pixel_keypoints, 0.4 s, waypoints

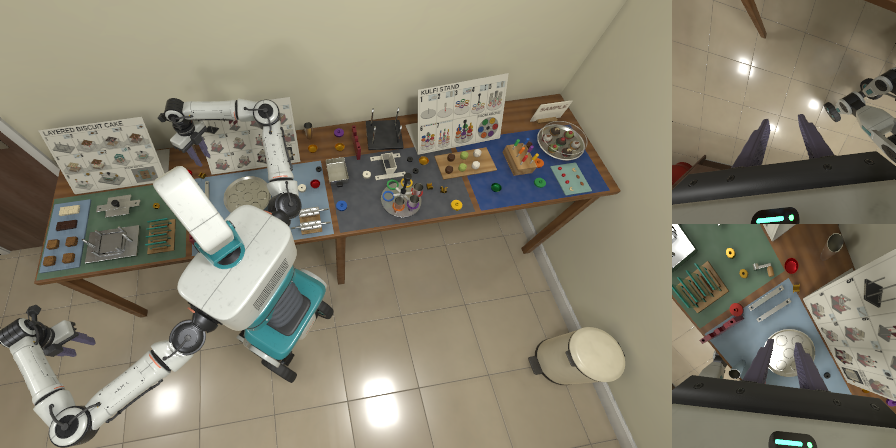R -527 -258 1398, 1 45 89, 50 -77 38, 38. L -840 406 1169, 2 45 89, 82 -51 24, 52. Base. Camera 2175, -2 -45 -89

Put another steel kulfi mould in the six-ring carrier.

R354372499361410499370395499 L221674499257673499236692499 B500500458
